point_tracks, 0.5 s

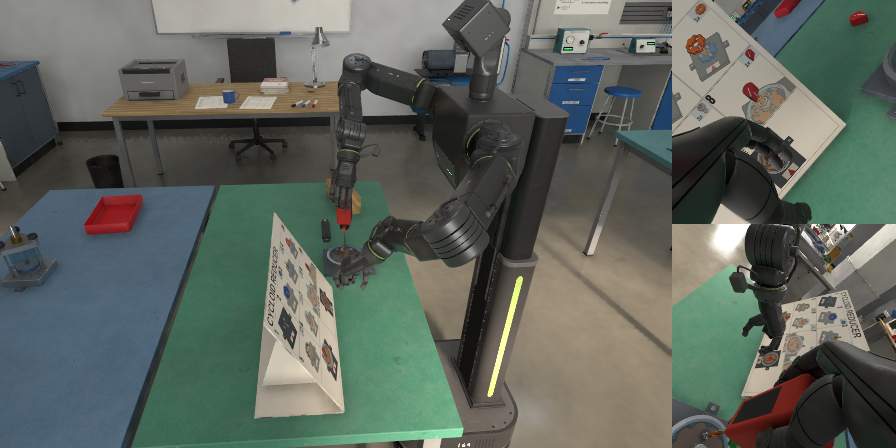R 31 -60 1308, -6 86 51, -17 50 -85, 36, tips 11 9 105, 18 58 105, 3 58 105, -10 59 102, -23 54 92. L 44 163 1220, 0 86 52, 99 5 -9, 42, tips 12 -12 104, 20 -67 105, 5 -67 105, -8 -34 55, -18 -33 50. Base. Camera 854, 0 -86 -51
0: (349.1, 163.5, 1.246)
1: (347.3, 197.7, 1.331)
2: (344.4, 206.7, 1.284)
3: (0.011, 0.009, 0.105)
4: (0.018, 0.058, 0.105)
5: (0.003, 0.058, 0.105)
6: (-0.010, 0.059, 0.102)
7: (-0.023, 0.054, 0.092)
10: (352.5, 246.6, 1.158)
11: (363.3, 284.7, 1.217)
12: (340.0, 283.2, 1.222)
13: (0.012, -0.012, 0.104)
14: (0.020, -0.067, 0.105)
15: (0.005, -0.067, 0.105)
16: (-0.008, -0.034, 0.055)
17: (-0.018, -0.033, 0.050)
base: (0.000, 0.000, 0.000)

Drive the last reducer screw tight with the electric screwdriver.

0: (349.0, 166.8, 1.251)
1: (346.8, 201.9, 1.330)
2: (344.8, 208.5, 1.296)
3: (0.012, 0.044, 0.096)
4: (0.017, 0.041, 0.100)
5: (0.003, 0.048, 0.102)
6: (-0.010, 0.052, 0.100)
10: (352.4, 246.6, 1.158)
11: (363.3, 284.7, 1.217)
12: (340.0, 283.1, 1.223)
15: (0.005, -0.066, 0.105)
17: (-0.017, -0.033, 0.050)
